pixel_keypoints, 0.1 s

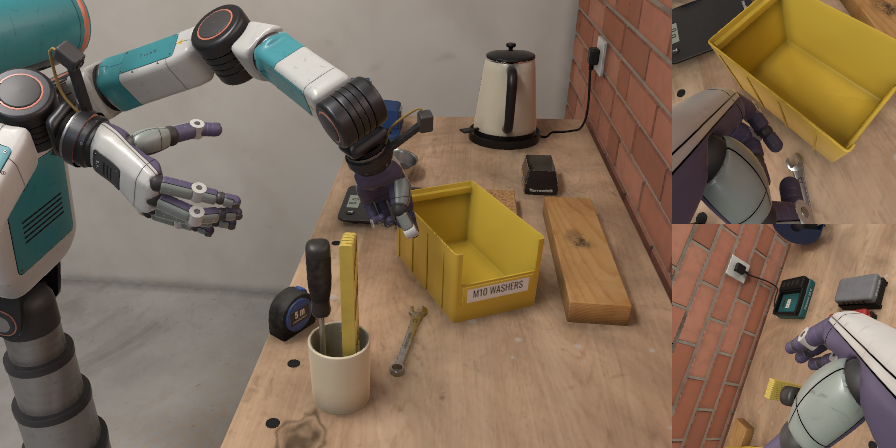R -128 -63 746, 92 -7 39, 29 79 -54, 93, tips 15 -10 122, 21 103 119, 4 105 123, -13 105 119, -28 101 98. L 115 22 983, 35 94 2, -13 7 -99, 11, tips 17 -26 104, 18 -69 105, 6 -36 86, -9 -32 78, -18 -32 70. Camera 616, -3 -89 -46

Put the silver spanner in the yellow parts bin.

R272420499376359499395473498 L550413492572534492576528496t500500500i500500500m500500500r500500500l500500501
